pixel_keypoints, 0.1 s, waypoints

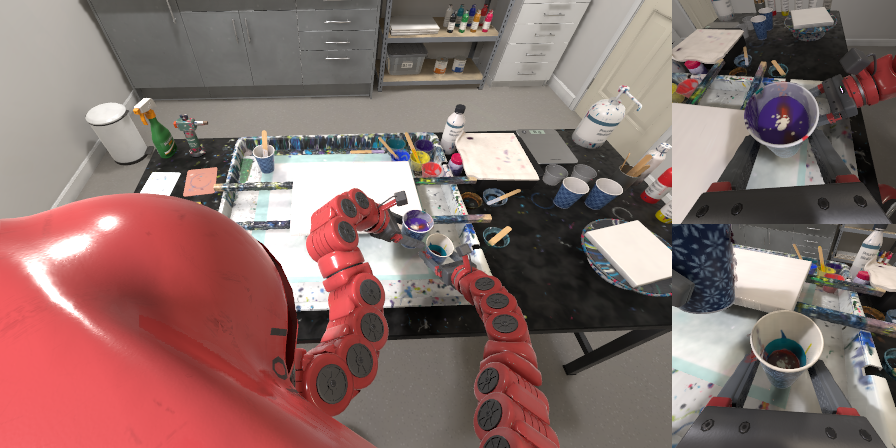R 277 80 907, -23 -34 91, 96 -21 17, 59. L 201 26 824, 74 25 62, 26 75 -61, 59. Camera 818, 0 -63 -78

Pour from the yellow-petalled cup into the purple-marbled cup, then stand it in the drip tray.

R626565505595535512619533501 L523478551559496567543471553
